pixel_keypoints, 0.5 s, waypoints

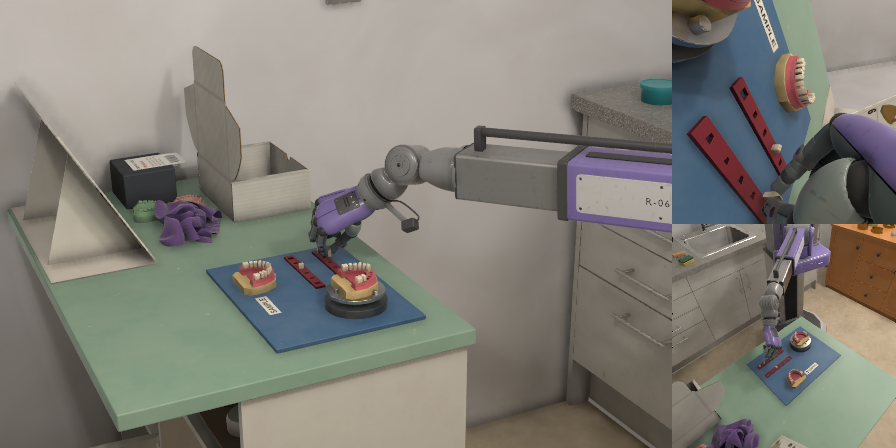R -11 43 1989, -16 57 81, -95 14 -29, 0, tips 15 41 121, 19 59 121, 6 37 87, -8 32 78, -18 32 70. Base. Camera 812, -2 -93 -37

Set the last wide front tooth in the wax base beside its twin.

R506451489500510490490511490t500508497i500497499m500499500r500500500l500500500 B500500500
